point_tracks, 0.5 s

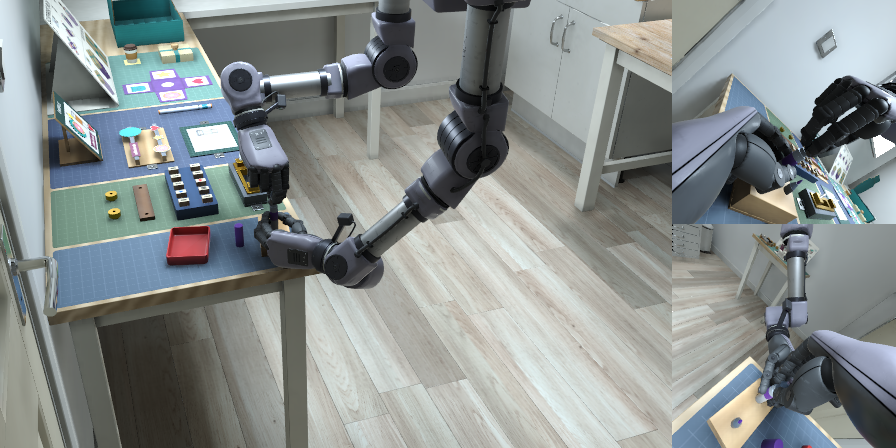R -121 -55 1467, -2 85 53, 50 47 -73, 4, tips 14 38 124, 21 56 125, 5 57 125, -11 40 59, -27 38 53. L -121 -12 1486, -34 -50 79, 94 -17 29, 10, tips 15 -34 124, 21 -59 126, 5 -59 125, -12 -43 55, -28 -40 51. Base. Camera 854, 1 -85 -53
0: (271.2, 138.6, 1.404)
1: (270.2, 191.9, 1.476)
2: (275.6, 197.3, 1.459)
3: (0.014, 0.038, 0.124)
4: (0.021, 0.056, 0.125)
5: (0.005, 0.057, 0.125)
6: (-0.011, 0.040, 0.059)
7: (-0.027, 0.038, 0.053)
10: (291.3, 249.5, 1.390)
11: (280.7, 215.7, 1.490)
12: (266.1, 218.3, 1.481)
13: (0.015, -0.034, 0.124)
14: (0.021, -0.059, 0.126)
15: (0.005, -0.059, 0.125)
16: (-0.012, -0.043, 0.055)
17: (-0.028, -0.040, 0.051)
base: (0.000, 0.000, 0.000)

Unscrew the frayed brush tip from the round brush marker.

0: (270.1, 137.8, 1.404)
1: (268.3, 192.4, 1.472)
2: (276.5, 195.3, 1.463)
3: (0.016, 0.049, 0.120)
4: (0.020, 0.049, 0.122)
5: (0.005, 0.051, 0.122)
6: (-0.011, 0.041, 0.057)
7: (-0.027, 0.039, 0.051)
10: (291.4, 250.3, 1.390)
11: (278.5, 217.0, 1.488)
12: (268.7, 218.7, 1.482)
13: (0.019, -0.063, 0.112)
14: (0.020, -0.045, 0.120)
15: (0.005, -0.048, 0.120)
16: (-0.012, -0.043, 0.056)
17: (-0.027, -0.040, 0.050)
